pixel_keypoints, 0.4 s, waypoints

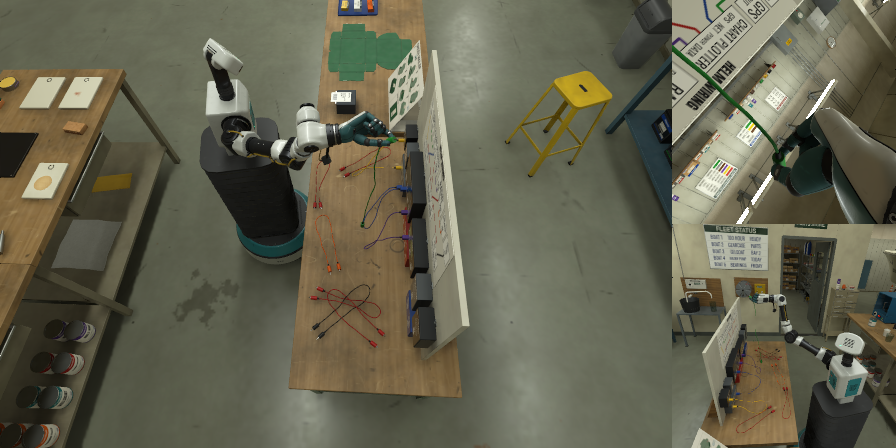R 147 -236 1011, 83 42 -36, 54 -75 37, 2, tips 15 36 124, 16 60 125, 7 45 62, -10 43 56, -22 42 51. Base. Camera 1562, -5 -47 -88

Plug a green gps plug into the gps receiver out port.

R515352500550375502552371499t504533484i507466482m500500500r500500500l500500500 B500500500
